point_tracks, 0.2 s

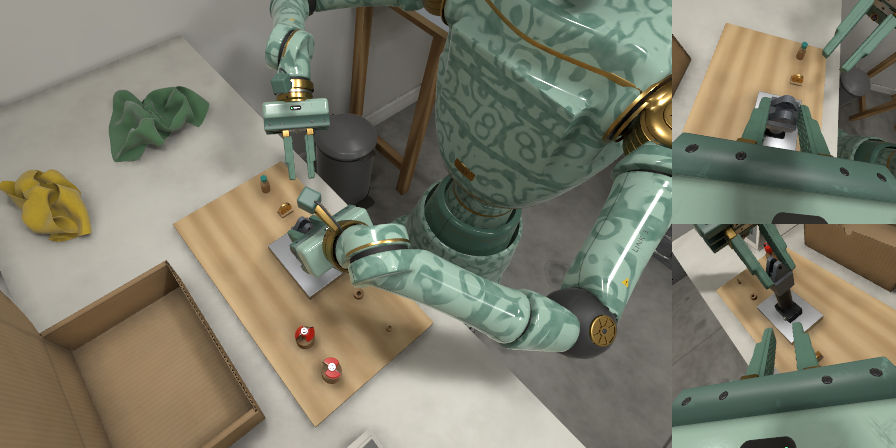R -60 -91 711, 9 99 6, -99 9 -8, 22. L -49 9 657, -48 -14 86, 77 -53 34, 33. Base. Camera 697, 2 -52 -85
0: (294.1, 102.2, 0.704)
1: (312.5, 170.4, 0.713)
2: (288.6, 172.4, 0.709)
10: (341.3, 242.0, 0.553)
11: (317.7, 219.6, 0.666)
12: (291.4, 237.2, 0.648)
base: (0.000, 0.000, 0.000)

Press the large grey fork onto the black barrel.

0: (294.0, 102.5, 0.704)
1: (312.4, 170.6, 0.713)
2: (288.5, 172.6, 0.709)
10: (340.9, 242.5, 0.554)
11: (321.5, 217.4, 0.670)
12: (286.8, 240.7, 0.646)
